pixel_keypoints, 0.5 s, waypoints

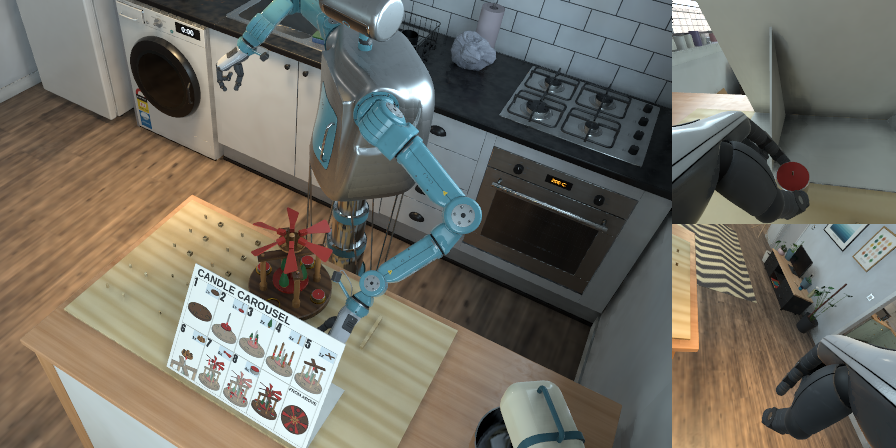R -347 -450 1921, -7 70 71, -97 11 -20, 10, tips 15 29 125, 15 65 125, 7 44 74. L -56 312 1513, -69 48 54, 6 -70 71, 20, tips 15 -22 124, 15 -70 125, 7 -44 63. Base. Camera 2264, 8 -71 -70

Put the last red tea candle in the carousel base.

R392246500t500500500i500500500m500500500 L481644501460646517454655527t500493499i501508498m500500500 B500500500
